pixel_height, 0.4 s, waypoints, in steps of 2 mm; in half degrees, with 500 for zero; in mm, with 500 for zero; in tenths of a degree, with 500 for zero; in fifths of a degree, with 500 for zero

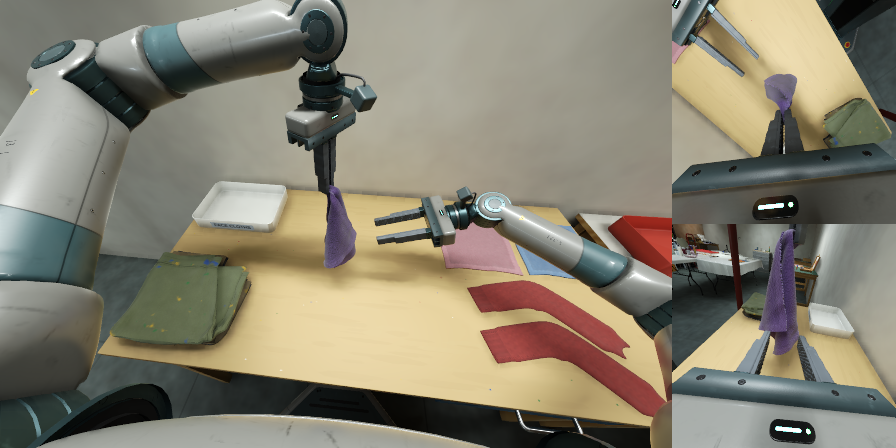R 117 455 383, -95 31 2, 2 0 100, 51. L -22 305 383, 0 100 0, -61 0 -79, 4. Base. Head 5 48. Camera 1473, 0 75 67, 100 0 0

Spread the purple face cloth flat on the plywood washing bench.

R377227509499477502485 L325185584500500500498 B500500500
